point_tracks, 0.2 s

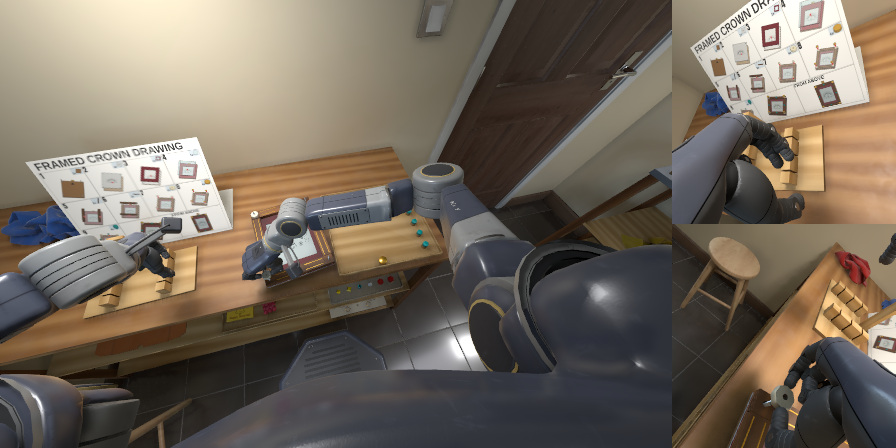R -193 142 626, 0 54 84, -94 28 -17, 11, tips 17 28 107, 18 64 108, 6 43 68, -10 42 60, -21 40 55. L -378 90 496, 0 54 84, 68 62 -39, 35, tips 15 -22 124, 24 -71 125, 7 -72 125, -10 -40 66, -21 -39 60. Base. Head -13 57. Camera 1467, 0 -54 -84
0: (252.6, 256.0, 0.525)
1: (271.5, 272.1, 0.629)
2: (260.4, 275.6, 0.623)
3: (0.017, 0.028, 0.107)
4: (0.018, 0.064, 0.108)
5: (0.006, 0.043, 0.068)
6: (-0.010, 0.042, 0.060)
7: (-0.021, 0.040, 0.055)
10: (120.3, 237.0, 0.395)
11: (168.9, 272.2, 0.485)
12: (159.4, 255.2, 0.506)
13: (0.015, -0.022, 0.124)
14: (0.024, -0.071, 0.125)
15: (0.007, -0.072, 0.125)
16: (-0.010, -0.040, 0.066)
17: (-0.021, -0.039, 0.060)
base: (0.000, 0.000, 0.000)
head: (-0.227, 1.000)

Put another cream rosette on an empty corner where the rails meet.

0: (254.0, 258.3, 0.535)
1: (272.1, 273.9, 0.639)
2: (262.0, 277.1, 0.634)
3: (0.017, 0.029, 0.106)
4: (0.018, 0.061, 0.106)
5: (0.006, 0.044, 0.067)
7: (-0.021, 0.040, 0.054)
10: (120.3, 237.0, 0.395)
11: (168.8, 272.2, 0.485)
12: (159.3, 255.1, 0.506)
17: (-0.021, -0.040, 0.059)
head: (-0.225, 0.999)
